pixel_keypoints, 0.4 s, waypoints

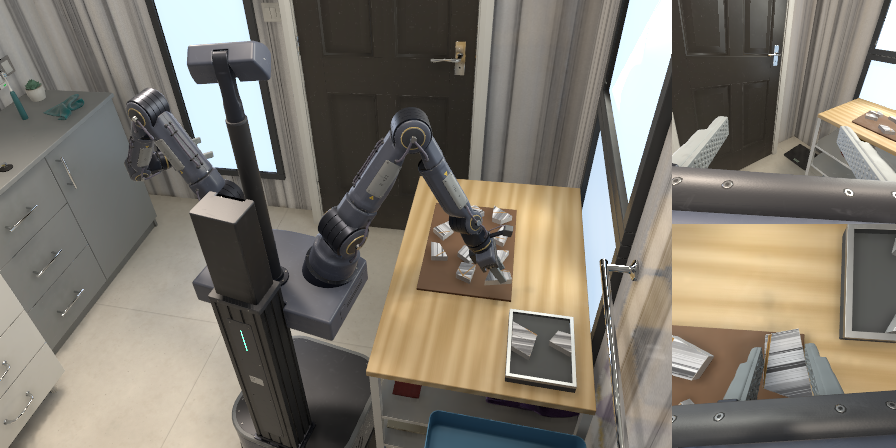R 476 141 1649, 57 67 48, -12 65 -75, 41. L -447 -257 1923, 86 -34 39, 51 49 -71, 110. Base. Camera 2060, -10 -76 -64

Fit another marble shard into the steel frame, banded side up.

R650547477671589461663607470 L333401500 B500500500
